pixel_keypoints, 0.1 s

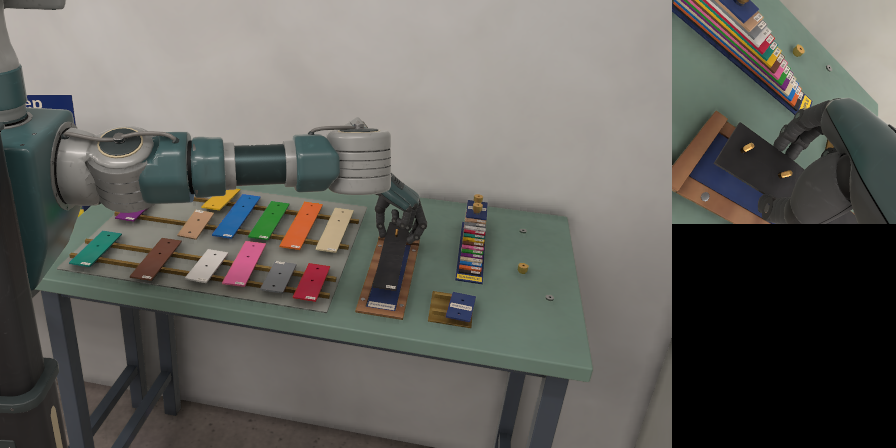R 127 19 1459, -5 90 42, 98 13 -14, 42, tips 15 17 125, 23 75 125, 6 74 126, -10 41 62, -22 40 56. Base. Camera 768, 4 -88 -48

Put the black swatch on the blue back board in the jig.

R566438503548516502571520504t500504500i500498500m500498499r500500500l500500500 B500500500
